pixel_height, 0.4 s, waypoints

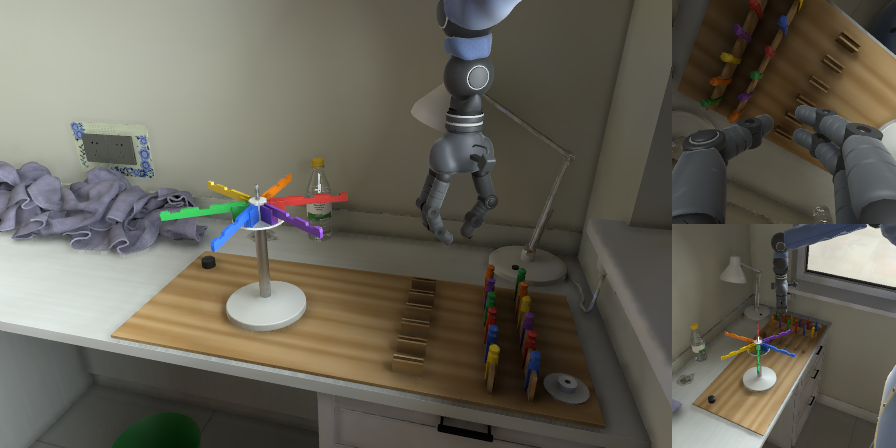R 209 360 771, 1 100 -2, -97 0 -23, 24, tips 0 -24 176, 15 22 178, -15 23 178. Base. Camera 558, -1 41 91, 100 1 0

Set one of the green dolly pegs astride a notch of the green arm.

R493276112503557500499t500500500i500500500m500500500 B500500500
